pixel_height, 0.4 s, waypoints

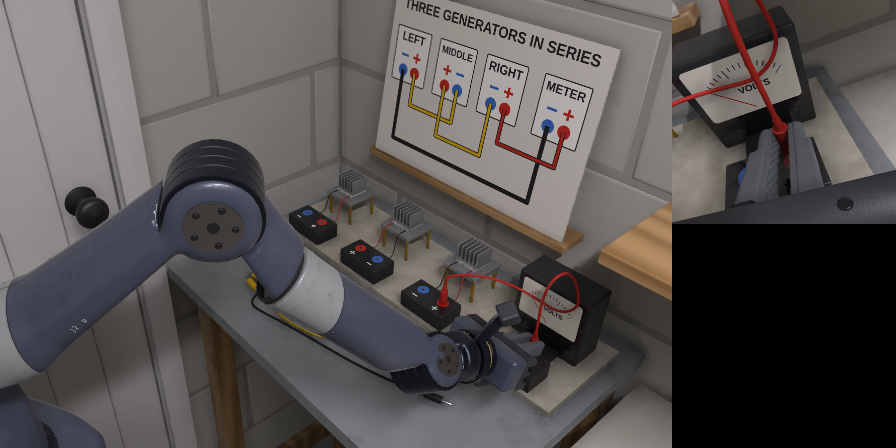R 275 681 705, 75 38 54, 58 0 -81, 11. Camera 760, 0 56 83, 100 0 0

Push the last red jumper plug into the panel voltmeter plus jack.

R527348070500500500490
